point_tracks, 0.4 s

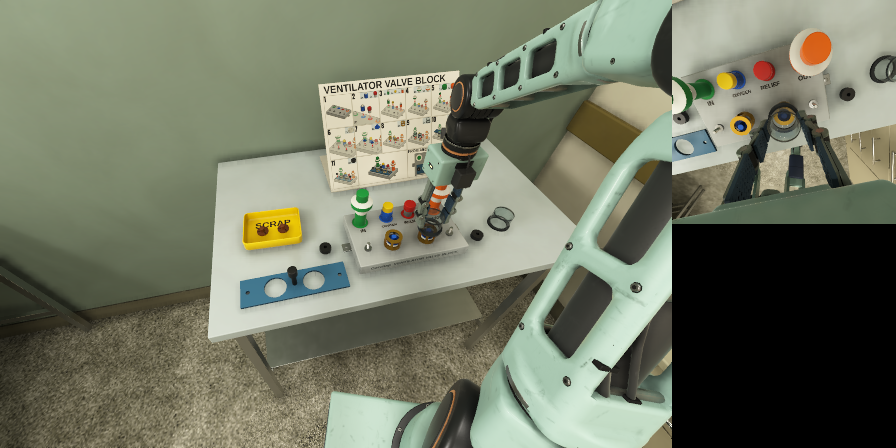R 226 -18 675, 0 66 75, 97 -17 15, 49. Base. Camera 610, 0 -66 -75
0: (447.9, 174.5, 0.585)
1: (418.9, 217.6, 0.670)
2: (446.4, 212.8, 0.681)
base: (0.000, 0.000, 0.000)

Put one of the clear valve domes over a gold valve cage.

0: (448.0, 175.3, 0.587)
1: (420.2, 217.9, 0.673)
2: (445.3, 213.5, 0.682)
